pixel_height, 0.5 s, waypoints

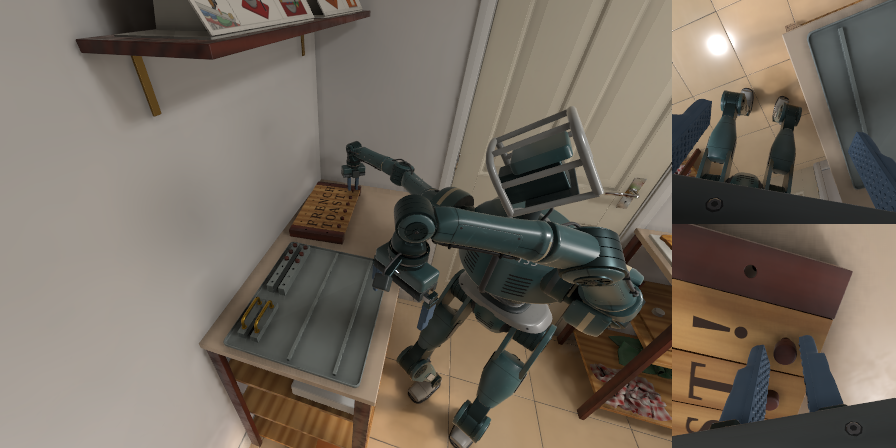R 78 788 1344, -1 100 0, 97 1 24, 25. L 121 495 389, 0 100 0, -61 0 79, 110. Base. Camera 854, -1 60 80, 100 1 0

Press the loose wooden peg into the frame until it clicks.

R352184078500500500495 L398301360 B500500500
